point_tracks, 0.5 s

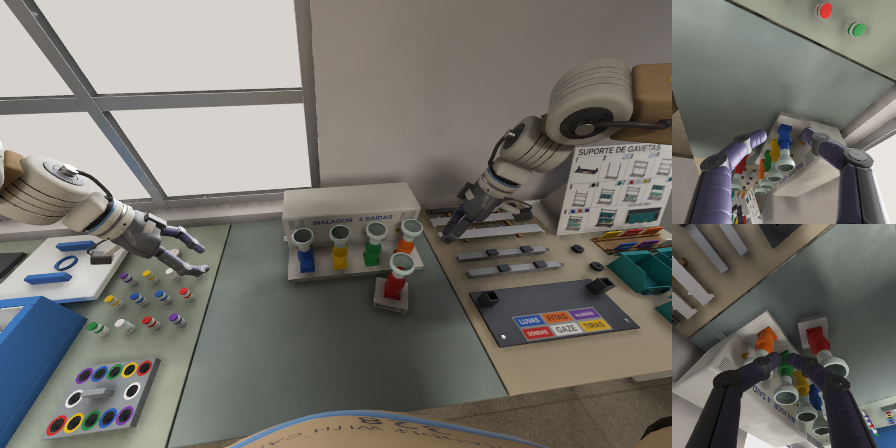R 257 24 520, -19 61 77, -49 62 -61, 5, tips 0 -11 146, 0 10 147. L -287 71 473, 37 48 80, -50 -62 61, 40, tips 0 28 146, 0 -28 147. Base. Head -7 45. Camera 610, 0 -70 -72
0: (481.5, 197.1, 0.428)
1: (446.6, 229.8, 0.528)
2: (444.6, 236.7, 0.513)
3: (0.000, -0.011, 0.146)
4: (0.000, 0.010, 0.147)
10: (138.4, 231.0, 0.377)
11: (197.1, 247.2, 0.491)
12: (201.0, 267.2, 0.455)
13: (0.000, 0.028, 0.146)
14: (0.000, -0.028, 0.147)
base: (0.000, 0.000, 0.000)
head: (-0.122, 0.794)

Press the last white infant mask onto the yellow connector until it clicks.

0: (485.5, 199.3, 0.421)
1: (450.2, 228.6, 0.529)
2: (446.5, 242.6, 0.499)
3: (0.000, -0.026, 0.146)
4: (0.000, 0.025, 0.147)
10: (139.5, 230.4, 0.378)
11: (197.9, 246.6, 0.492)
12: (201.8, 266.7, 0.455)
